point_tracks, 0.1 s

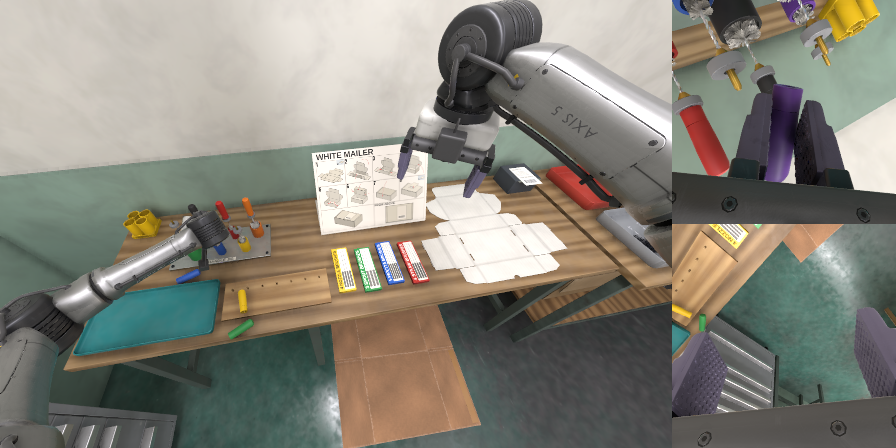R 161 -78 393, 0 65 76, 91 32 -27, 94. L -413 11 729, -61 -1 80, -78 -16 -60, 20. Camera 740, 0 -65 -76
0: (465.5, 97.1, 0.301)
1: (400.3, 165.5, 0.408)
2: (472.5, 184.6, 0.377)
10: (204.0, 227.9, 0.633)
11: (189.1, 225.7, 0.717)
12: (204.2, 227.8, 0.741)

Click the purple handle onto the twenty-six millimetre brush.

10: (187.3, 223.3, 0.644)
11: (176.1, 220.5, 0.729)
12: (187.7, 219.1, 0.747)
